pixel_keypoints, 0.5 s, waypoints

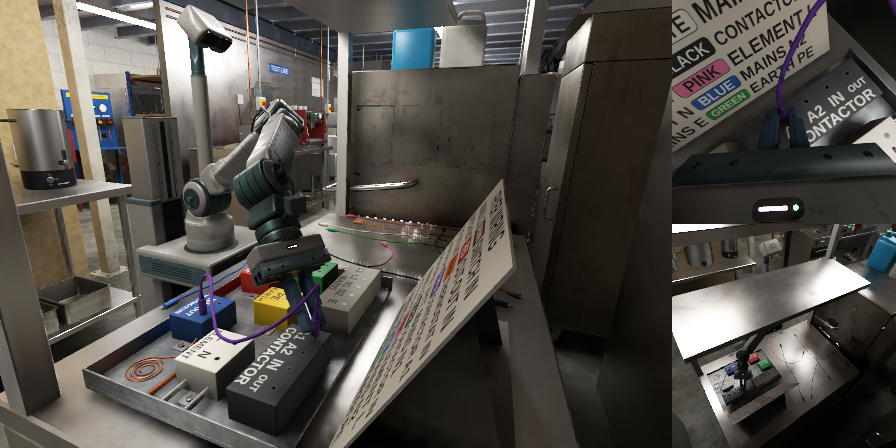R -34 137 511, 38 88 -28, -80 16 -58, 11. Base. Camera 356, 1 -96 -28

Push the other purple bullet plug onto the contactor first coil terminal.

R447530500481639494469647506
